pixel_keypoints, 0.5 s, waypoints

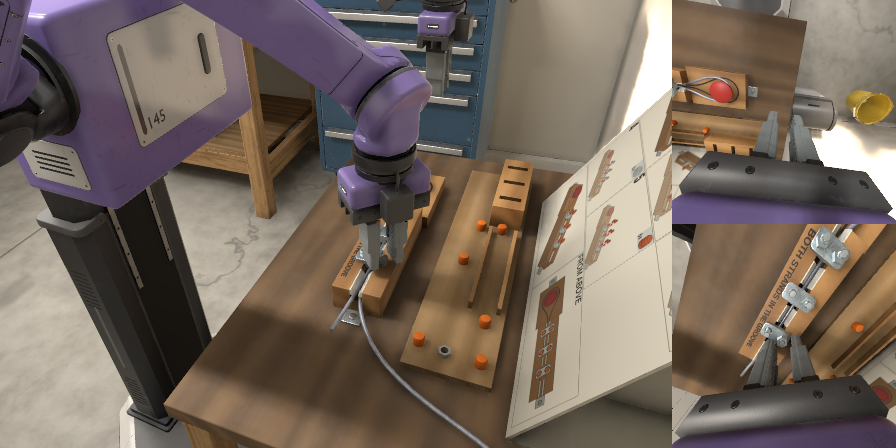R 59 36 630, 5 79 60, 94 -24 24, 22. L 169 -232 839, 5 80 60, 43 -56 71, 20. Base. Camera 472, -5 -80 -60

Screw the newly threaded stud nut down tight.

R552412512552548495550520526 L605179500 B500500500
